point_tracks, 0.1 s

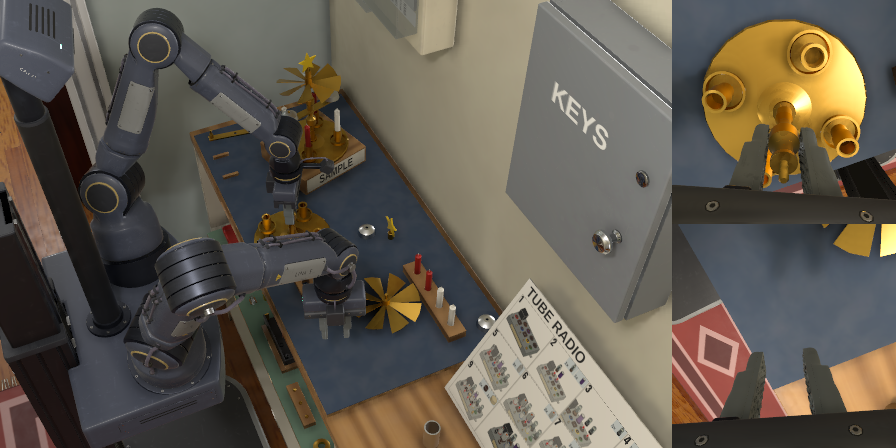R -1 202 1530, 3 68 73, 100 -6 2, 29. L -101 -22 1800, 2 68 73, -9 73 -68, 23. Base. Camera 1386, -3 -69 -73
0: (332.8, 290.4, 1.443)
1: (321.5, 330.7, 1.530)
2: (347.6, 329.0, 1.531)
10: (286.1, 173.7, 1.712)
11: (288.4, 220.1, 1.785)
12: (291.0, 206.1, 1.814)
base: (0.000, 0.000, 0.000)

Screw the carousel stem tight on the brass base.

0: (332.7, 290.4, 1.442)
1: (321.5, 330.7, 1.530)
2: (347.6, 329.0, 1.531)
10: (285.9, 173.4, 1.712)
11: (285.3, 217.9, 1.789)
12: (294.2, 208.1, 1.809)
